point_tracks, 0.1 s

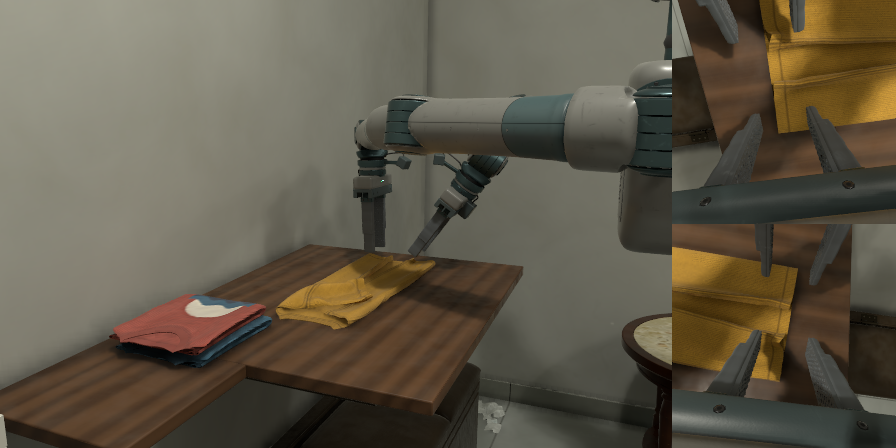R 193 54 1472, -52 76 38, 42 -16 89, 55. L 93 49 1514, 4 99 15, -43 15 -89, 55. Base. Camera 403, -1 -98 -21
0: (449.0, 206.2, 1.426)
1: (413.4, 249.5, 1.438)
2: (423.1, 243.1, 1.505)
10: (372.4, 193.2, 1.496)
11: (367.8, 246.3, 1.481)
12: (379.7, 240.6, 1.547)
base: (0.000, 0.000, 0.000)

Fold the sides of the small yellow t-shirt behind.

0: (449.5, 213.8, 1.429)
1: (413.8, 256.9, 1.439)
2: (423.2, 250.5, 1.507)
10: (373.6, 201.0, 1.504)
11: (368.9, 253.8, 1.488)
12: (380.7, 248.1, 1.554)
